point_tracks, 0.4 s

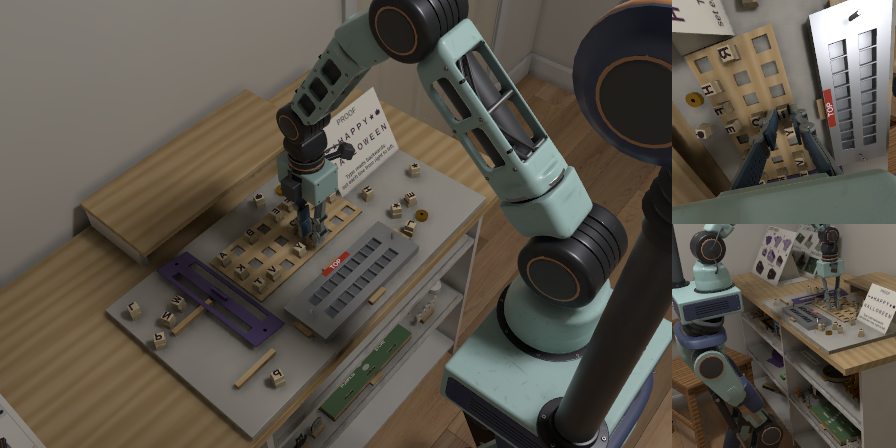R -47 13 1365, 2 66 75, 73 50 -46, 24. Base. Camera 1095, -2 -66 -76
0: (307.3, 185.8, 1.275)
1: (302.2, 224.0, 1.375)
2: (318.6, 235.6, 1.355)
base: (0.000, 0.000, 0.000)

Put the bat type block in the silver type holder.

0: (307.4, 186.6, 1.277)
1: (305.4, 226.9, 1.373)
2: (315.4, 234.0, 1.361)
